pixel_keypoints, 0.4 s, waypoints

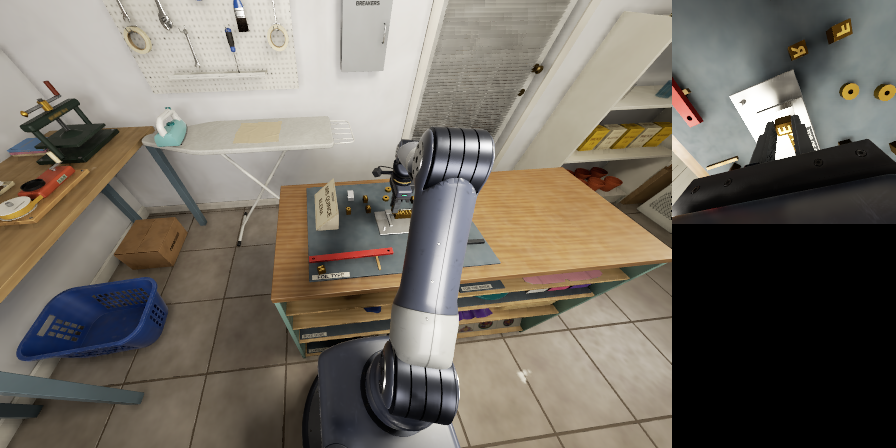R 215 -63 826, 0 66 75, -1 -75 66, 23. Base. Head -6 49. Camera 655, 0 -66 -75

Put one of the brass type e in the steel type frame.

R562436509556478513554470503 B500500500
